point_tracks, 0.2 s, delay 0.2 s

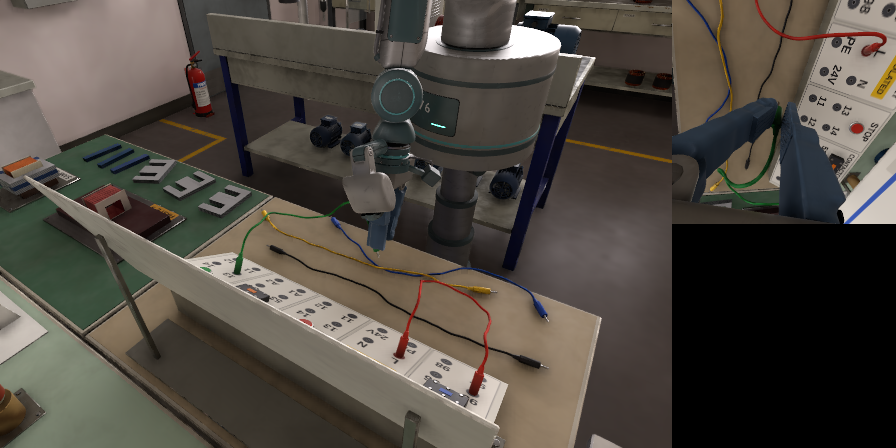R 73 29 731, -7 90 43, -55 32 -77, 11. Camera 1418, -4 -80 -60
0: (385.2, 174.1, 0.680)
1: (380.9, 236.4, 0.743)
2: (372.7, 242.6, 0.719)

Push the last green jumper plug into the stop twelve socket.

0: (387.4, 189.0, 0.681)
1: (361.0, 247.8, 0.737)
2: (355.2, 250.1, 0.721)
